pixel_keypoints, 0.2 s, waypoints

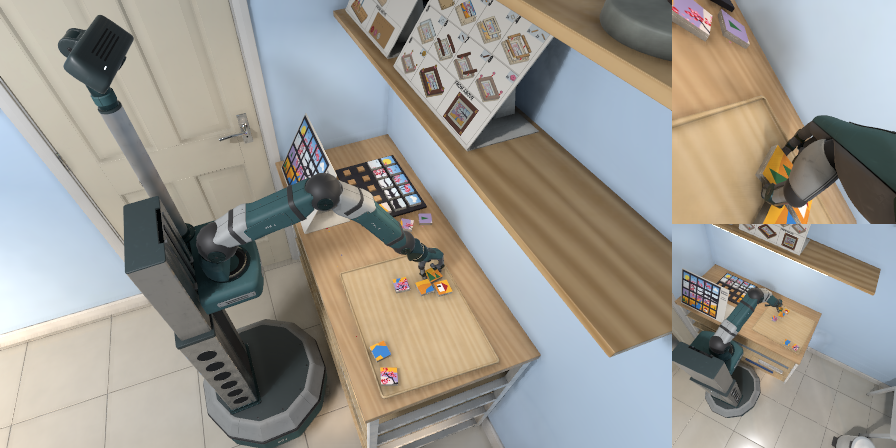R 342 172 1415, 17 79 58, 89 -38 25, 30, tips 15 15 124, 15 78 125, 7 43 74. Base. Camera 1227, -6 -65 -76

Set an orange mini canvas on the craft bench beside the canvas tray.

R593532500591573501598567498t500504500i500495500m500500497 B500500500
